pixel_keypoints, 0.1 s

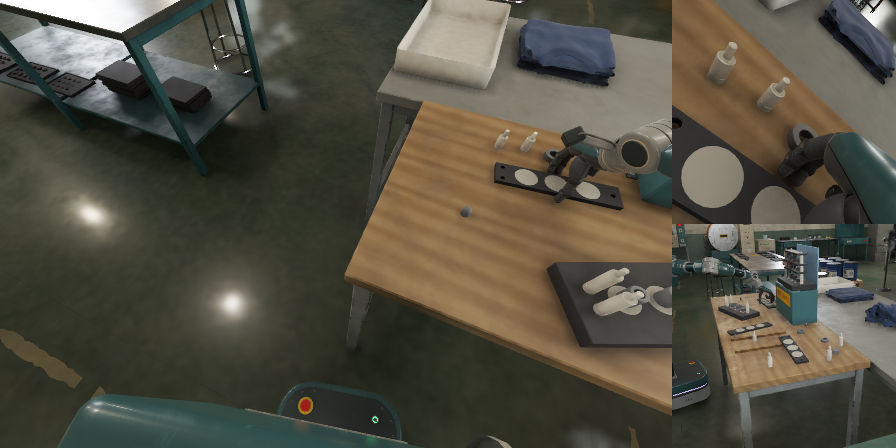R 499 -94 644, 0 56 83, 31 -78 53, 74, tips 15 2 124, 24 91 125, 7 91 125, -10 40 66, -21 40 59. Base. Camera 504, 0 -55 -84

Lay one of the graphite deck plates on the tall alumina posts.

R759373501721461498716414503t500500500i500500500m500500500r500500500l500500500
